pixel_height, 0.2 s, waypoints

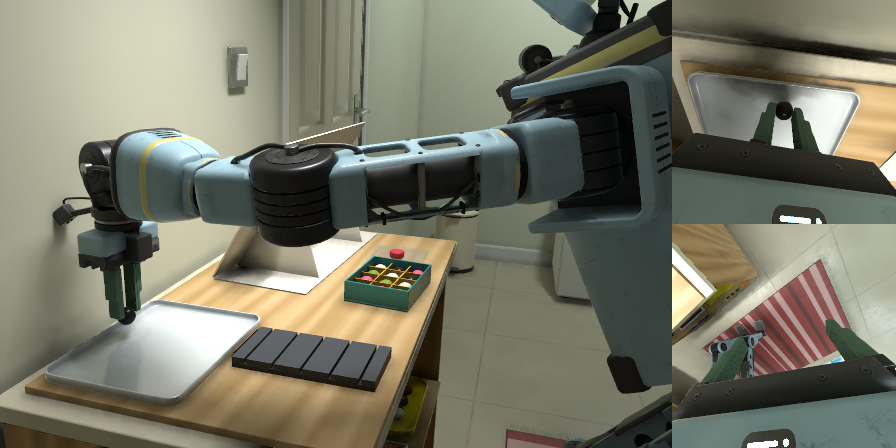R 471 208 1482, 1 100 0, 63 -1 78, 110. L -300 360 821, 0 100 -1, 40 1 92, 23. Base. Camera 423, 1 27 96, 100 -2 0

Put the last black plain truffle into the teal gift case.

R525147215 L138282096500500500495 B500500500
